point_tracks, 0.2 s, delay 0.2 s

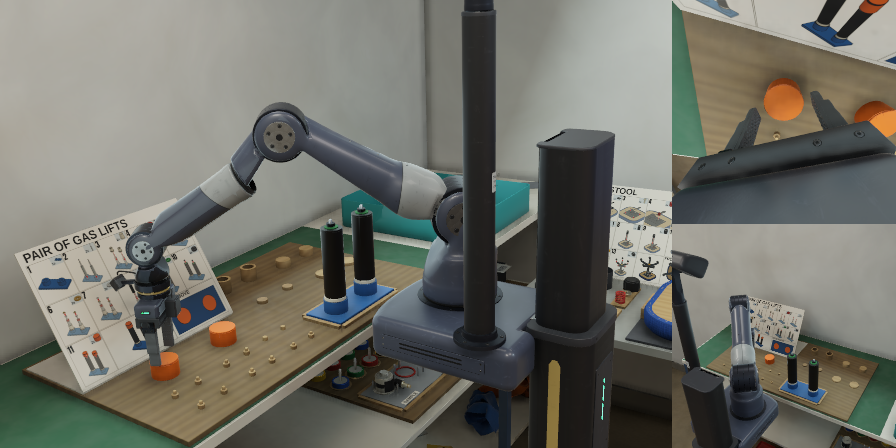R -347 251 1553, 6 95 31, 11 -32 94, 73. Base. Camera 1589, -6 -95 -31
0: (153.3, 293.4, 1.515)
1: (153.6, 360.0, 1.509)
2: (168.3, 338.0, 1.597)
base: (0.000, 0.000, 0.000)

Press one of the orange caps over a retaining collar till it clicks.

0: (155.3, 309.6, 1.524)
1: (159.1, 370.7, 1.537)
2: (167.3, 357.8, 1.587)
